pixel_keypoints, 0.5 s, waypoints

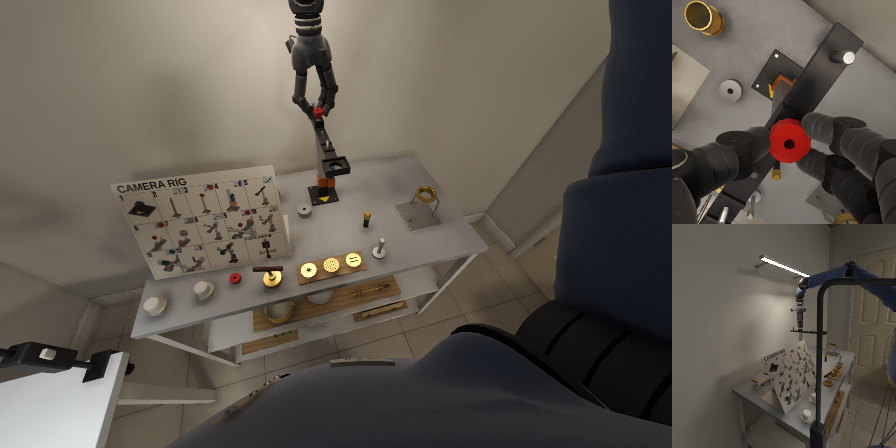R -57 -336 660, 3 61 79, 71 -57 41, 20, tips 0 -21 176, 15 22 178, -15 21 178. Base. Camera 659, 0 -62 -78

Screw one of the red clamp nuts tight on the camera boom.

R476266518477337521483333511t500523490i500481492m500481493 B500500500
